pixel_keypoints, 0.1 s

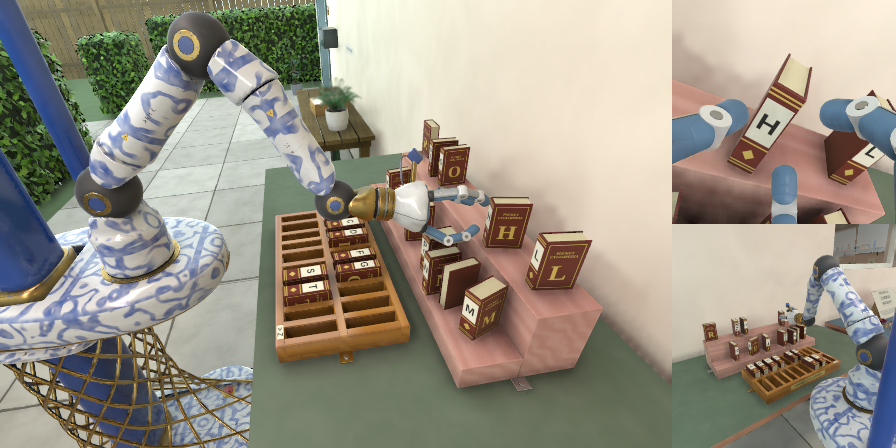R 249 -24 638, 100 7 4, -1 56 -83, 50, tips 0 -33 146, 29 17 146, -28 16 146. Base. Camera 1430, -7 -84 -55

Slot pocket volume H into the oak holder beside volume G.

R581477507640471500651499508t500500500i500500500m500501500 B500500500
